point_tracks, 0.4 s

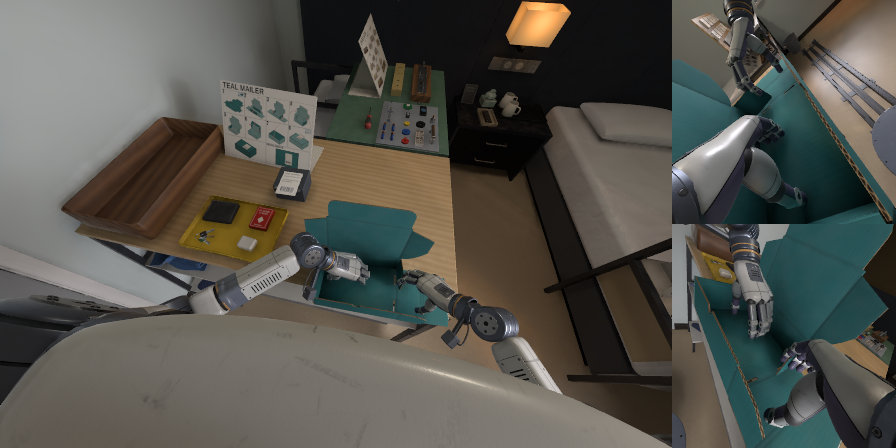R 219 211 673, -29 43 85, -44 -85 28, 73, tips 15 3 125, 25 92 125, 4 89 126, -12 91 122, -28 93 108. L 34 176 727, 2 46 89, -99 -8 7, 89, tips 16 7 124, 20 -99 125, 3 -97 125, -13 -99 122, -27 -98 106. Base. Head 11 57. Camera 1602, 0 -54 -84
0: (436.7, 286.6, 0.571)
1: (417.8, 309.6, 0.660)
2: (401.0, 280.1, 0.686)
3: (0.015, 0.003, 0.125)
4: (0.025, 0.092, 0.125)
5: (0.004, 0.089, 0.126)
6: (-0.012, 0.091, 0.122)
7: (-0.028, 0.093, 0.108)
10: (346.6, 267.3, 0.621)
11: (328.7, 276.6, 0.731)
12: (362.8, 280.0, 0.724)
13: (0.016, 0.007, 0.124)
14: (0.020, -0.099, 0.125)
15: (0.003, -0.097, 0.125)
16: (-0.013, -0.099, 0.122)
17: (-0.027, -0.098, 0.106)
base: (0.000, 0.000, 0.000)
head: (0.199, 1.001)

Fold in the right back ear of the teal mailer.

0: (417.5, 276.9, 0.587)
1: (399.8, 301.4, 0.675)
2: (387.6, 269.6, 0.707)
3: (0.015, 0.002, 0.124)
4: (0.018, 0.090, 0.125)
5: (0.007, 0.101, 0.126)
6: (-0.012, 0.092, 0.122)
10: (345.4, 269.3, 0.636)
11: (327.3, 278.6, 0.744)
12: (360.9, 282.5, 0.738)
13: (0.017, 0.004, 0.125)
14: (0.022, -0.099, 0.126)
15: (0.006, -0.104, 0.126)
17: (-0.028, -0.099, 0.106)
